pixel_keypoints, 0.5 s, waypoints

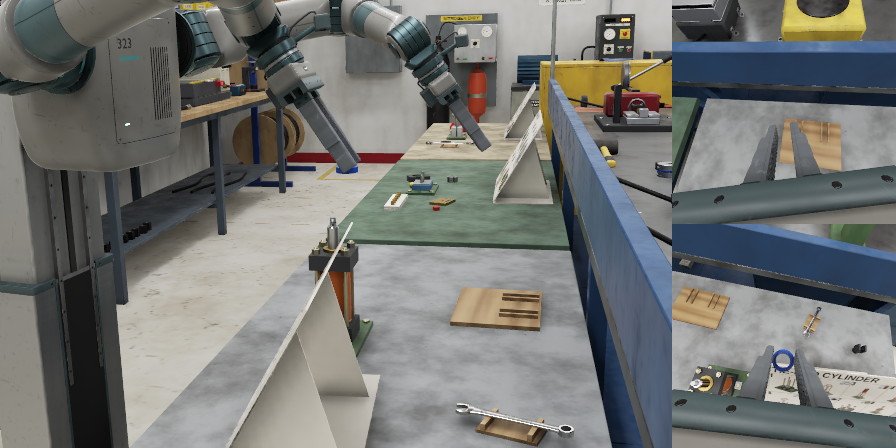R 19 -98 1241, 56 82 9, -17 22 -96, 32. L 299 -166 1651, 60 78 18, -1 23 -97, 20. Base. Camera 561, -3 -97 -23

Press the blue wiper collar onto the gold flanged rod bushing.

R460327635499411619496414646 L611307500 B500500500
